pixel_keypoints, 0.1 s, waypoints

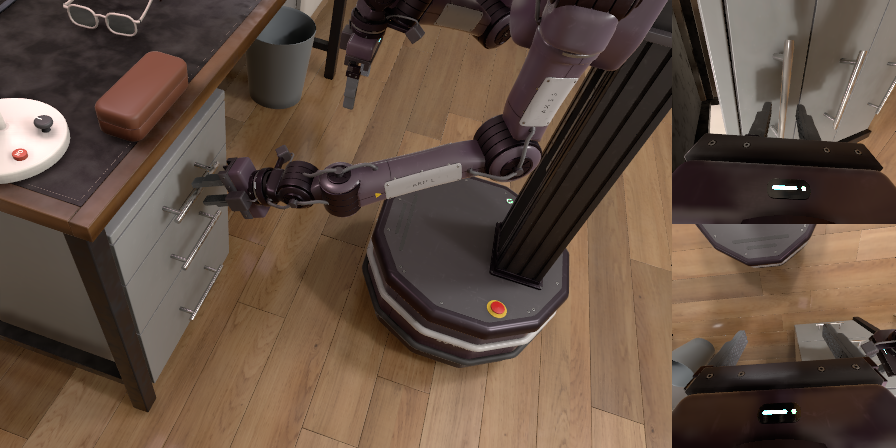R 42 -276 1066, -13 64 76, -29 71 -64, 110. L -250 -62 1021, -90 3 44, 33 71 62, 35. Camera 802, 13 -64 -76

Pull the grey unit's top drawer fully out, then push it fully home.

R531211500528267500511320500 L411446510367467509353435510
